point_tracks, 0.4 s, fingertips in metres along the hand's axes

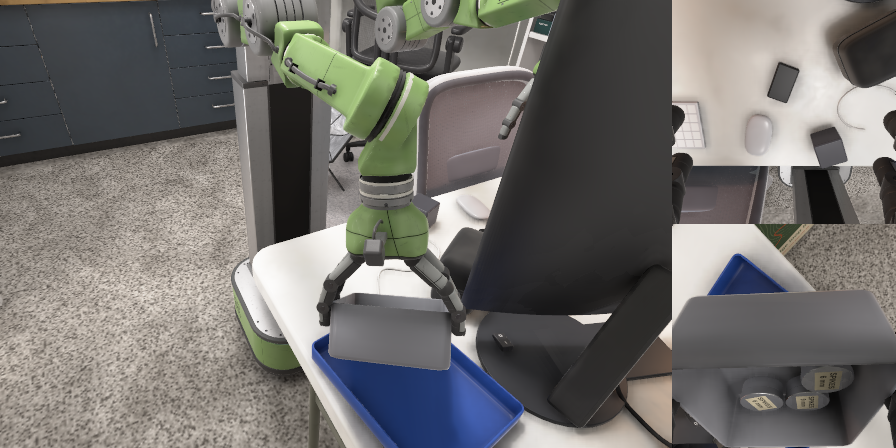R 65 114 520, 6 93 35, -97 -3 25, 126, tips 18 -82 139, 18 75 142, -18 74 145, -18 -80 143. L 369 -168 751, -5 80 60, -88 24 -40, 126, tips 18 74 147, 18 -74 147, -18 -74 147, -18 74 147. Camera 1391, 5 -80 -60
0: (385.9, 224.8, 0.477)
1: (448.7, 320.3, 0.502)
2: (330.6, 310.3, 0.538)
3 thumb: (0.018, -0.082, 0.139)
4 index: (0.018, 0.075, 0.142)
5 middle: (-0.018, 0.074, 0.145)
6 ring: (-0.018, -0.080, 0.143)
10: (567.0, 59.8, 0.679)
11: (512.1, 135.6, 0.721)
12: (568.2, 122.9, 0.780)
13 thumb: (0.018, 0.074, 0.147)
14 index: (0.018, -0.074, 0.147)
15 middle: (-0.018, -0.074, 0.147)
16 ring: (-0.018, 0.074, 0.147)

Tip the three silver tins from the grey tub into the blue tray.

0: (387.1, 221.7, 0.482)
1: (445.2, 301.9, 0.535)
2: (334.9, 326.3, 0.503)
3 thumb: (0.018, -0.066, 0.145)
4 index: (0.018, 0.046, 0.149)
5 middle: (-0.018, 0.011, 0.147)
6 ring: (-0.018, -0.018, 0.149)
10: (566.9, 59.7, 0.679)
11: (512.1, 135.6, 0.721)
12: (568.3, 122.9, 0.780)
